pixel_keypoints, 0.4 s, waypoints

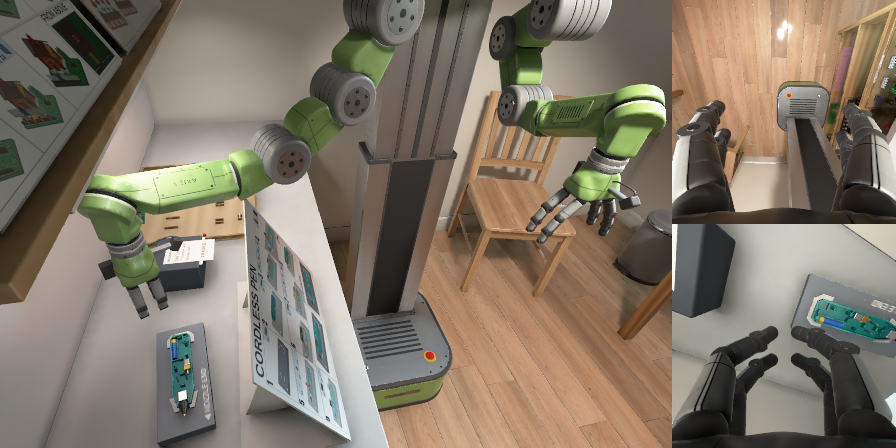R -381 160 769, -6 78 62, 62 51 -59, 14, tips 19 -14 147, 18 16 147, -18 16 147, -18 -16 147. L 487 10 792, -5 77 63, -98 10 -20, 126, tips 18 74 147, 18 -74 147, -18 -74 147, -18 74 147. Base. Camera 734, 5 -77 -63

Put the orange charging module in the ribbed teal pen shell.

R289495580301555565308561583t500505499i500494499m500494499r500507499 L757433500699510500758500500 B500500500
